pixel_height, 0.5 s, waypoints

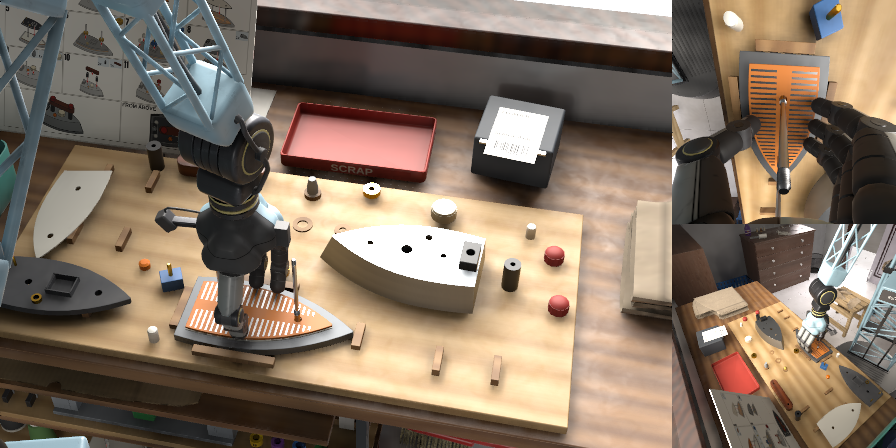R -132 1034 897, 1 100 1, 21 -1 98, 62, tips 0 -43 175, 30 43 178, 0 43 178, -30 40 178. Base. Camera 1088, -1 71 71, 100 2 0

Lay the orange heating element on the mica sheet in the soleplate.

R246299054500500500514t500490500i500506500m500505500r500508500 B500500500
